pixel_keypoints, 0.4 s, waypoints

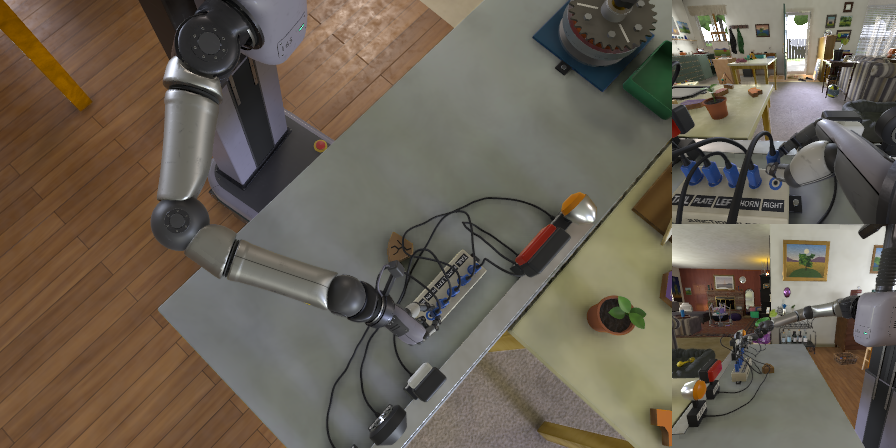R 183 169 974, 66 -16 73, 46 86 -23, 3, tips 12 27 105, 13 48 106, 6 38 53, -8 36 47. Base. Camera 1937, 1 -27 -96

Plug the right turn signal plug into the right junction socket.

R558665520592628517596640519t502516494i503483493m500500500r500500500
